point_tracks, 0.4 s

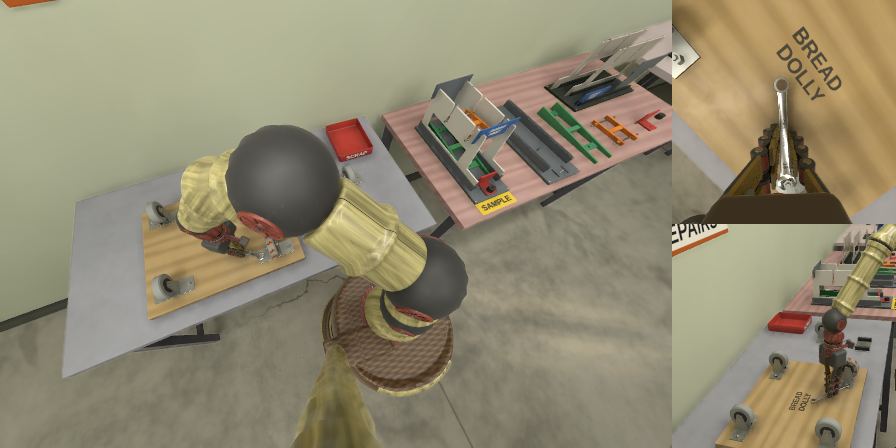R -343 91 788, -5 38 92, 23 -90 38, 13. Camera 805, 0 -42 -91
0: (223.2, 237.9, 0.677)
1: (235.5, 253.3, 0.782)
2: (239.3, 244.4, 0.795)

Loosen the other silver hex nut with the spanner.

0: (222.6, 239.4, 0.676)
1: (235.8, 252.9, 0.783)
2: (237.8, 247.5, 0.791)
